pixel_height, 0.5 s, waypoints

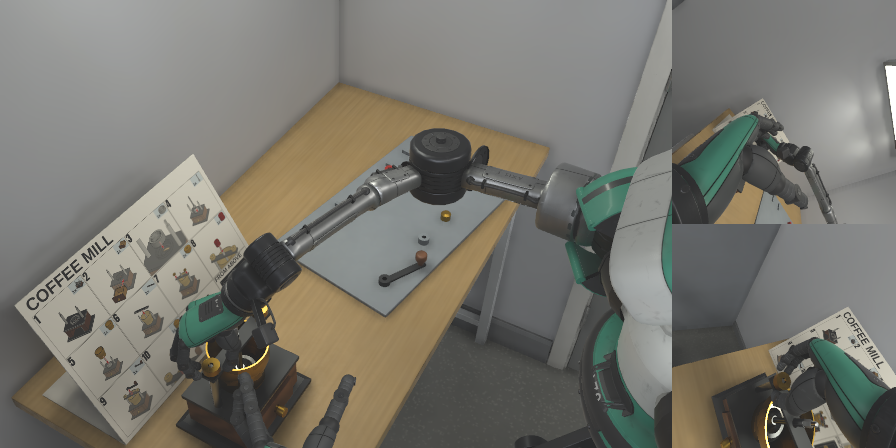R -184 906 651, 0 100 1, -99 0 -14, 30, tips 14 24 125, 24 69 125, 7 69 125, -10 40 61, -21 40 55. L -44 700 478, 6 -17 98, 99 -12 -8, 96, tips 15 12 123, 21 -106 124, 4 -106 125, -13 -107 122, -28 -104 102. Base. Camera 1096, 0 69 73, 100 0 0

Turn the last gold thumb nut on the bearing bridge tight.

R209364191499389500492t501505500i500496500m500495500r500499506l500499505 L294384396 B500500500
